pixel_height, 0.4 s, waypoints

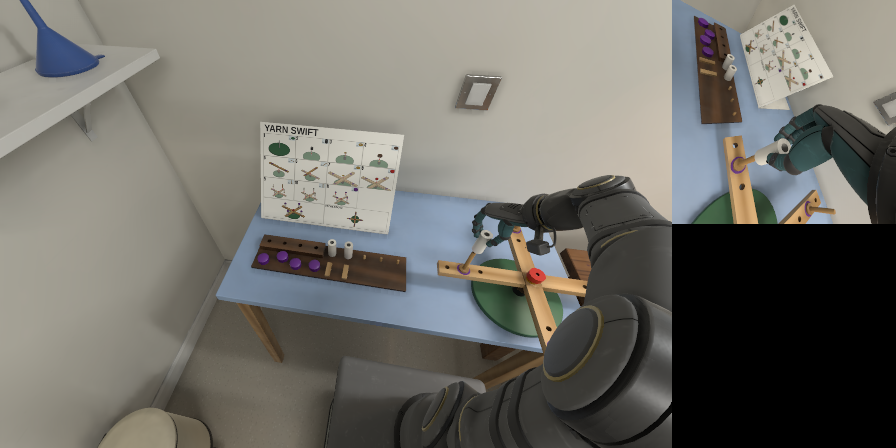R 315 457 352, 2 100 0, -48 1 88, 16, tips 13 24 104, 18 53 105, 3 53 106. Base. Camera 682, 0 76 65, 100 0 0

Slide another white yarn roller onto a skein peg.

R473250173500500500485t501507498i499496499m501496498 B500500500
